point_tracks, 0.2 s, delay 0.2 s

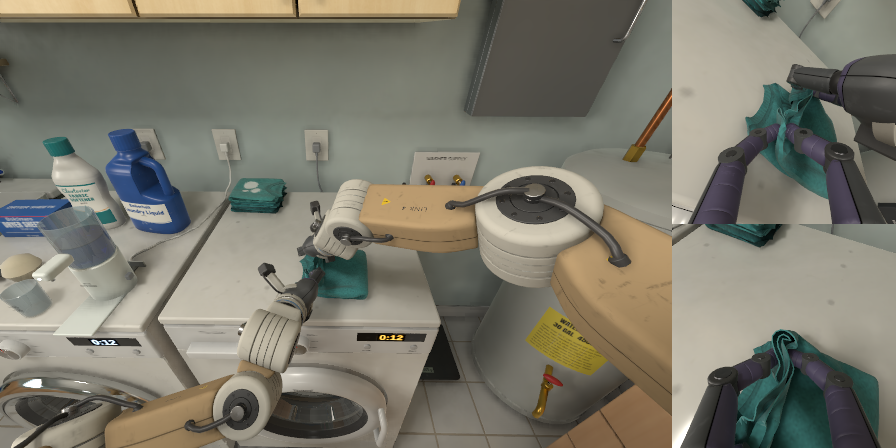R -47 60 663, -22 18 96, 94 -23 26, 0, tips 0 -10 145, 0 7 145. L -58 119 590, 12 -15 98, 74 -64 -19, 0, tips 0 8 147, 0 -8 148. Base. Head -3 36. Camera 492, 0 -81 -58
0: (324.8, 241.6, 0.548)
1: (312.0, 248.2, 0.660)
2: (319.8, 246.2, 0.665)
3: (0.000, -0.010, 0.145)
4: (0.000, 0.007, 0.145)
10: (293.5, 301.0, 0.472)
11: (311.8, 274.3, 0.588)
12: (305.2, 279.8, 0.592)
13: (0.000, 0.008, 0.147)
14: (0.000, -0.008, 0.148)
base: (0.000, 0.000, 0.000)
head: (-0.050, 0.621)

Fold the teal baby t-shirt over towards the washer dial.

0: (320.3, 247.9, 0.555)
1: (309.1, 253.2, 0.668)
2: (316.6, 250.6, 0.673)
3: (0.000, 0.006, 0.137)
4: (0.000, -0.017, 0.132)
10: (289.7, 305.2, 0.481)
11: (308.9, 279.5, 0.597)
12: (302.0, 284.3, 0.601)
13: (0.000, -0.015, 0.134)
14: (0.000, 0.025, 0.128)
